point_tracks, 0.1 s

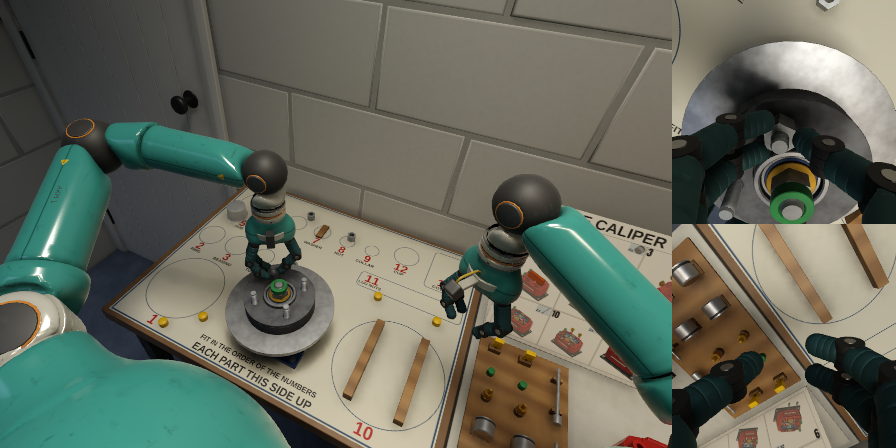R 210 151 589, -5 74 67, -53 -59 61, 28, tips 0 -23 145, 12 22 146, -12 22 146. L -125 90 751, -5 74 67, 99 -6 13, 13, tips 0 14 145, 12 -14 146, -12 -17 146. Base. Camera 710, 5 -74 -67
0: (492.0, 268.4, 0.508)
1: (478.7, 329.6, 0.574)
2: (456.2, 307.2, 0.603)
3: (0.000, -0.023, 0.145)
4: (0.012, 0.022, 0.146)
5: (-0.012, 0.022, 0.146)
10: (269.2, 224.0, 0.670)
11: (281.6, 266.9, 0.753)
12: (265.2, 268.1, 0.749)
13: (0.000, 0.014, 0.145)
14: (0.012, -0.014, 0.146)
15: (-0.012, -0.017, 0.146)
base: (0.000, 0.000, 0.000)

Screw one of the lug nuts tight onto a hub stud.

0: (491.8, 268.7, 0.509)
1: (478.6, 330.0, 0.574)
2: (456.0, 307.4, 0.604)
3: (0.000, -0.022, 0.145)
10: (269.1, 224.5, 0.670)
11: (277.7, 269.5, 0.748)
12: (269.0, 266.4, 0.753)
13: (0.000, 0.005, 0.141)
14: (0.012, -0.009, 0.144)
15: (-0.012, -0.009, 0.144)
